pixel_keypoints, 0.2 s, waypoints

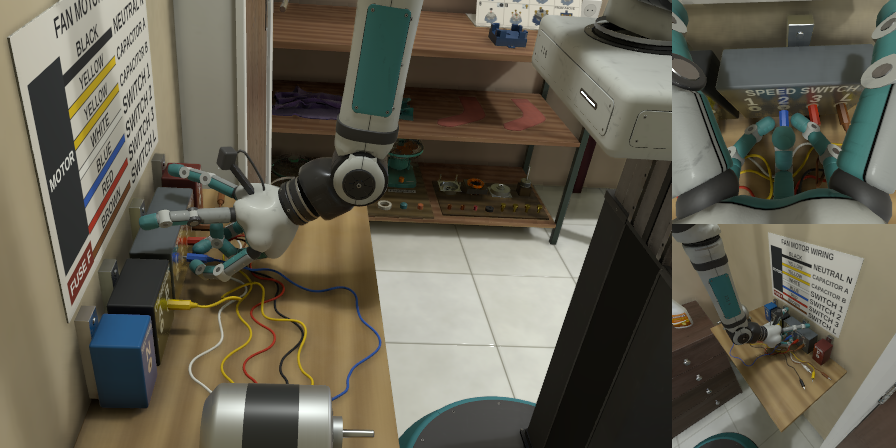R -188 39 864, -86 42 29, 42 28 86, 88, tips 0 -119 127, 112 -36 129, 11 13 146, 12 -17 93, -20 -5 143. Base. Camera 556, 7 -84 -53

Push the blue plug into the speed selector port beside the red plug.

R438487503339526499388557504t500500500i500500500m497506500r500500500l500500500 B500500500
